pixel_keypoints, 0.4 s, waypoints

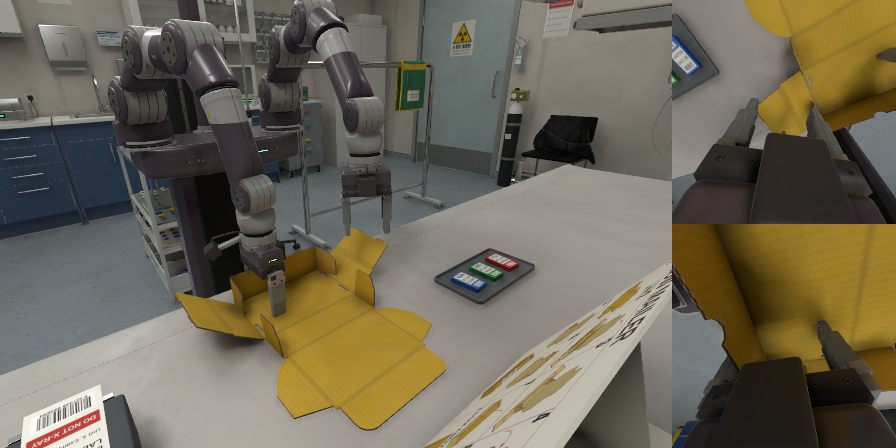R -144 151 714, 2 92 39, 62 30 -73, 91. L 64 7 723, 6 94 35, -100 6 1, 70. Base. Camera 428, -3 -92 -39

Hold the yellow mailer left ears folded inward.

R425541510419600508442636517 L528441454509522488550533428
